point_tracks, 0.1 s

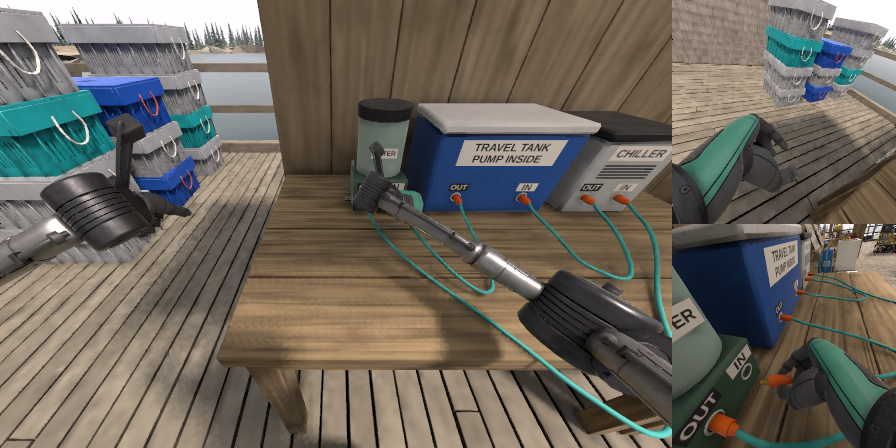R 169 -44 617, -1 16 99, 100 -1 2, 3, tips 9 36 123, 16 62 125, 6 45 62, -10 43 56, -22 41 51. L -317 -25 439, 14 7 99, 98 11 -14, 16, tips 15 -25 124, 16 -69 125, 6 -43 74, -10 -41 66, -21 -39 59. Base. Head 0 30. Camera 423, 0 -78 -63
0: (411.8, 194.6, 0.499)
1: (392.4, 207.1, 0.617)
2: (400.5, 207.0, 0.617)
3: (0.009, 0.036, 0.123)
4: (0.016, 0.062, 0.125)
5: (0.006, 0.045, 0.062)
6: (-0.010, 0.043, 0.056)
7: (-0.022, 0.041, 0.051)
10: (101.7, 199.8, 0.320)
11: (181.2, 211.0, 0.436)
12: (165.2, 209.3, 0.441)
13: (0.015, -0.025, 0.124)
14: (0.016, -0.069, 0.125)
15: (0.006, -0.043, 0.074)
16: (-0.010, -0.041, 0.066)
17: (-0.021, -0.039, 0.059)
base: (0.000, 0.000, 0.000)
head: (0.000, 0.515)

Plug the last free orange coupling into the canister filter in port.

0: (410.0, 192.5, 0.511)
1: (393.2, 205.4, 0.629)
2: (400.3, 205.4, 0.629)
3: (0.023, 0.073, 0.104)
4: (0.023, 0.025, 0.105)
7: (-0.021, 0.041, 0.051)
10: (101.6, 199.9, 0.320)
11: (181.3, 211.1, 0.436)
12: (165.1, 209.3, 0.441)
14: (0.015, -0.068, 0.125)
